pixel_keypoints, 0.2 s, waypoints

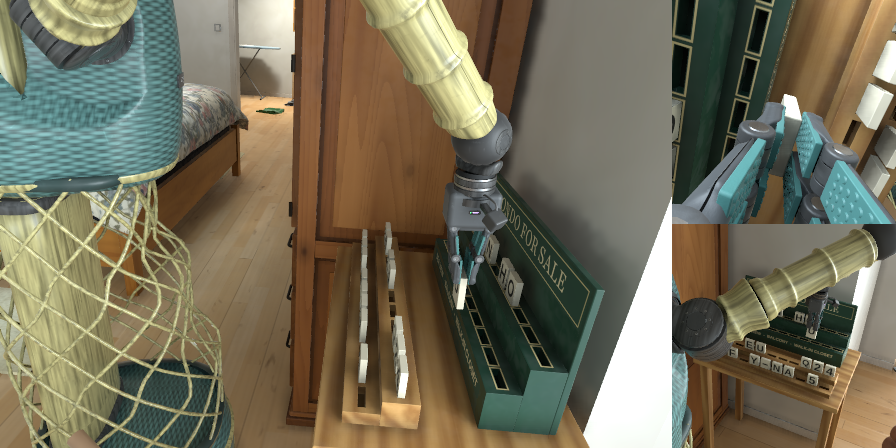R 217 75 790, 0 90 44, -100 -3 6, 12. Base. Camera 581, 6 -91 -40

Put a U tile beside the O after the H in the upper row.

R661475477662569481645569482 B500500500
